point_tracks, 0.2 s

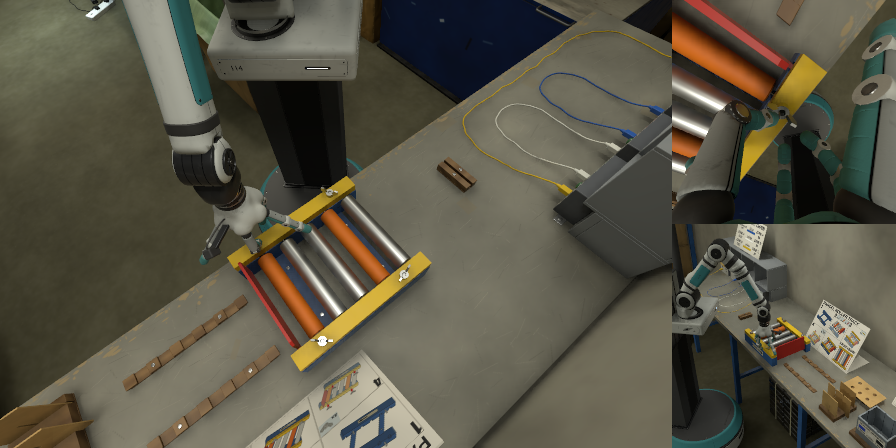R -177 18 685, 7 44 90, -29 -85 44, 40, tips 0 -24 144, 113 -37 129, 18 24 147, -17 24 147, -111 -36 131. Camera 721, -7 -44 -90
0: (235.3, 204.4, 0.577)
1: (257.1, 243.0, 0.671)
2: (252.3, 219.7, 0.698)
3: (0.000, -0.024, 0.144)
4: (0.113, -0.037, 0.129)
5: (0.018, 0.024, 0.147)
6: (-0.017, 0.024, 0.147)
7: (-0.111, -0.036, 0.131)

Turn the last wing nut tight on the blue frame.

0: (225.1, 211.5, 0.572)
1: (248.7, 250.3, 0.665)
2: (243.9, 225.0, 0.693)
3: (0.000, -0.031, 0.147)
4: (0.112, -0.037, 0.129)
7: (-0.113, -0.037, 0.129)
